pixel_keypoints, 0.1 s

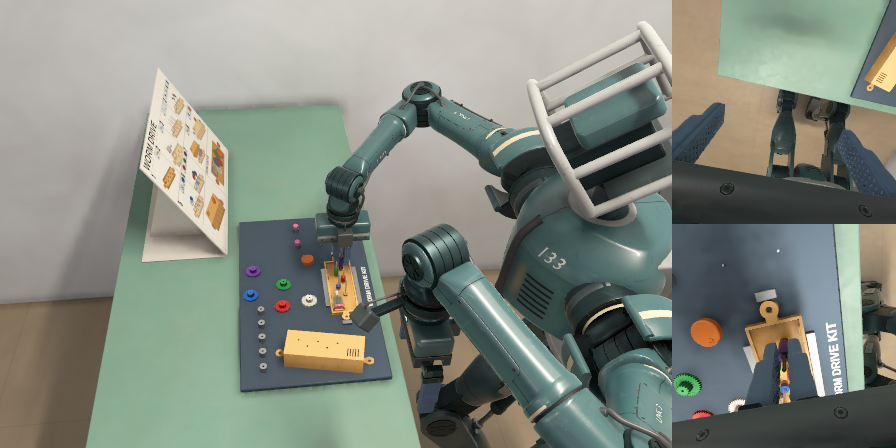R 11 77 1424, -2 75 66, 99 -6 11, 10. L 109 193 876, -2 75 66, -11 -66 74, 110. Base. Camera 1047, 2 -75 -66

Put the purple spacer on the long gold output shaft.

R506494504500554504509554503 L589622500 B500500500
